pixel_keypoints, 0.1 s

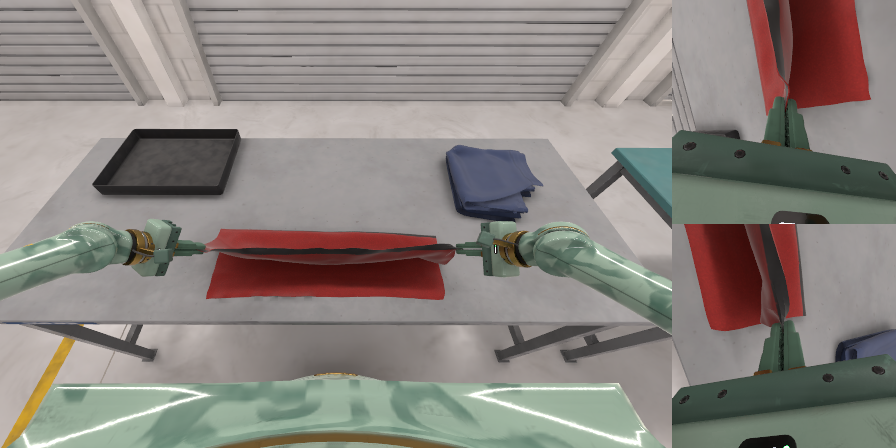R 307 60 636, -35 9 93, -1 -100 9, 3. L -334 59 635, 42 10 90, -38 92 8, 2. Base. Head 0 54. Camera 1493, 0 -58 -81

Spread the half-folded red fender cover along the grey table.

R668554516622556514622547513 L312550515363555512365547513 E501500
